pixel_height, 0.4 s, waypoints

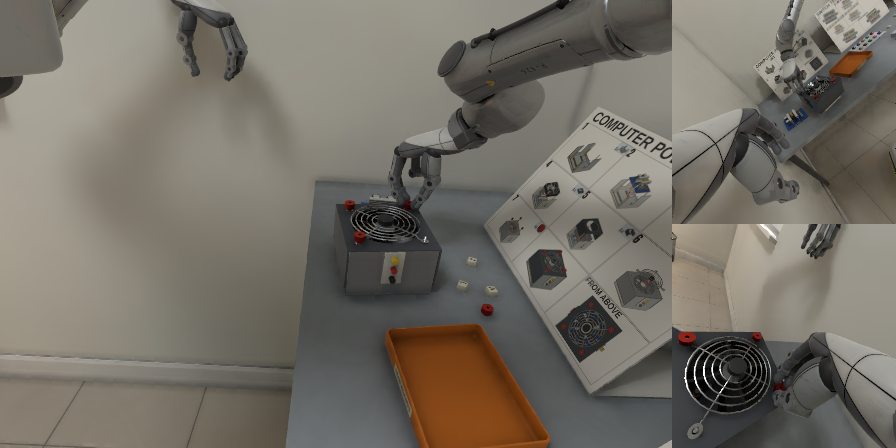R 151 328 664, -2 100 4, -72 -4 69, 9, tips 16 37 134, 26 62 134, 7 64 134, -11 47 60. L -224 168 836, 0 100 0, -100 0 10, 49, tips 13 -18 134, 25 -84 135, 6 -84 135, -11 -84 131. Base. Camera 438, 3 50 86, 100 -7 0

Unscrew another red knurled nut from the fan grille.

R407198109500412500491t500508497i499497499m500495498r500500500 L211069270500500500501t500500500i500500500m500500500r500500500 B500500500
